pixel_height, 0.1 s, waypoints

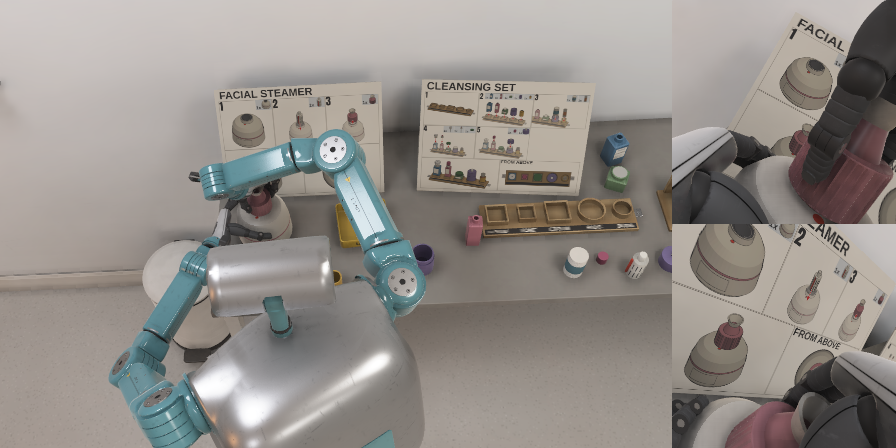R -267 1460 1048, 0 100 0, 66 0 75, 52, tips 15 15 124, 21 82 125, 4 81 125. L -276 1523 1044, 84 34 42, 45 0 -89, 96, tips 16 19 119, 22 -114 119, 5 -116 120. Base. Camera 1604, -4 83 55, 100 5 0

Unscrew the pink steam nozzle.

R257199144500419500486t503530493i500478496m501487498 L257216079500500500500t497472505i499517505m499516503 B500500500
